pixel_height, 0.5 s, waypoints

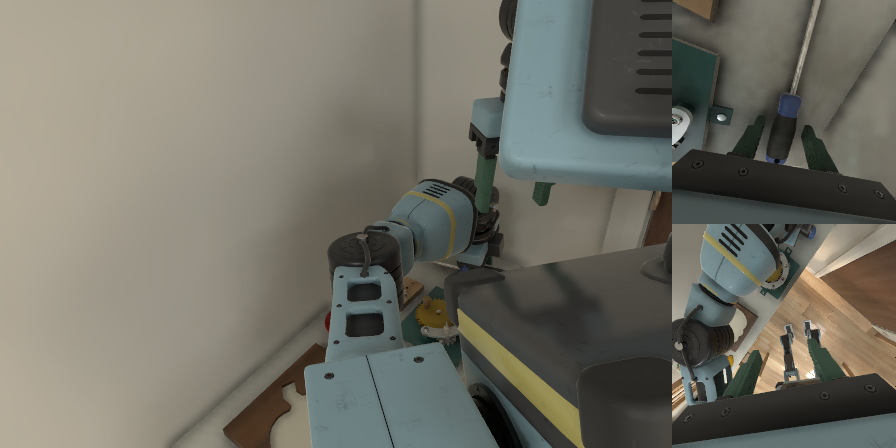R 183 332 522, -6 100 0, 99 6 15, 64. L 234 673 788, 20 96 20, 49 -27 83, 51. Base. Camera 695, -5 56 83, 100 9 0

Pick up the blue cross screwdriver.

R511196363501500500500 L481271020500500500460 B500500500
